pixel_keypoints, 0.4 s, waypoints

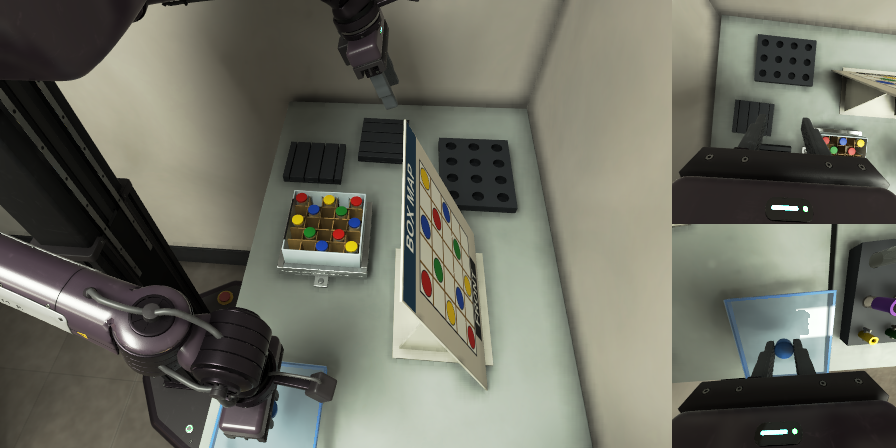R -92 248 624, 5 59 80, -12 80 -59, 26. L 92 -227 783, 43 57 70, -11 80 -59, 50. Base. Camera 708, -5 -59 -80

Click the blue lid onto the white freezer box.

R427625514444665508439703517 L525207501 B500500500
